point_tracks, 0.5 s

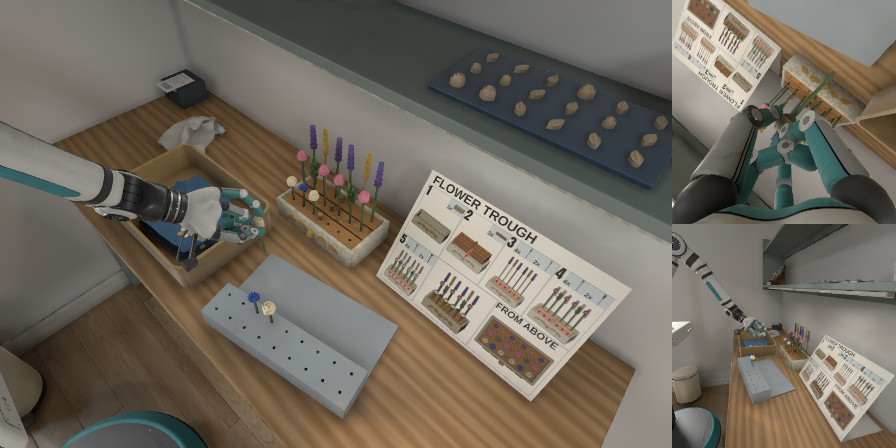R -163 0 816, 78 19 60, -27 -77 59, 24, tips 0 -16 150, -11 3 116, 13 18 146, -13 18 146, 21 7 90. Base. Camera 847, 2 -65 -76
0: (196.7, 210.9, 0.744)
1: (256.4, 231.4, 0.803)
2: (253.2, 214.8, 0.829)
3: (0.000, -0.016, 0.150)
4: (-0.011, 0.003, 0.116)
5: (0.013, 0.018, 0.146)
6: (-0.013, 0.018, 0.146)
7: (0.021, 0.007, 0.090)
base: (0.000, 0.000, 0.000)

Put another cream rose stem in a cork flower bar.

0: (225.4, 202.1, 0.749)
1: (279.8, 209.8, 0.828)
2: (273.7, 200.3, 0.843)
3: (0.000, -0.010, 0.147)
4: (-0.013, 0.004, 0.112)
5: (0.011, 0.015, 0.144)
6: (-0.010, 0.015, 0.144)
7: (0.020, 0.007, 0.094)
